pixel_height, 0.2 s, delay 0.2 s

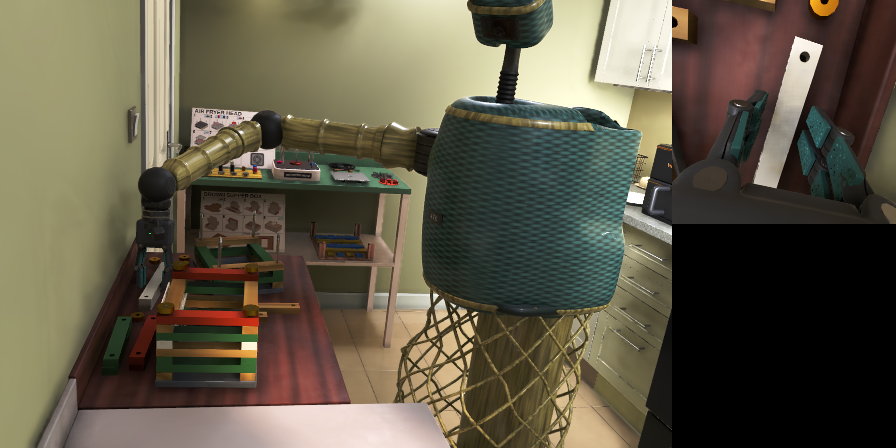R -394 581 1345, 1 98 -18, -100 0 -6, 46. Base. Camera 626, 2 29 96, 100 -9 0

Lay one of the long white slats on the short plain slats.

R152280041500500500500 B500500500
